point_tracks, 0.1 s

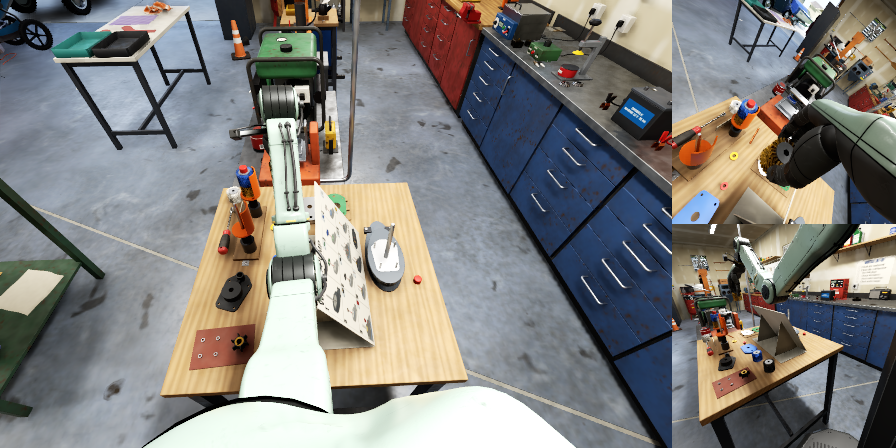R -161 -166 824, 0 66 75, -24 -73 64, 47, tips 22 25 150, 29 92 152, 4 91 152, -16 104 145. Base. Head -42 49. Camera 1664, 0 -66 -75
0: (270.4, 124.2, 0.734)
1: (278.8, 170.8, 0.803)
2: (275.9, 156.4, 0.845)
3: (0.022, 0.025, 0.150)
4: (0.029, 0.092, 0.152)
5: (0.004, 0.091, 0.152)
6: (-0.016, 0.104, 0.145)
base: (0.000, 0.000, 0.000)
head: (-0.735, 0.849)

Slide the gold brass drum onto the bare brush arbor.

0: (249.6, 128.7, 0.728)
1: (259.7, 173.5, 0.802)
2: (258.1, 162.2, 0.835)
3: (0.022, 0.048, 0.146)
4: (0.028, 0.082, 0.151)
5: (0.005, 0.079, 0.148)
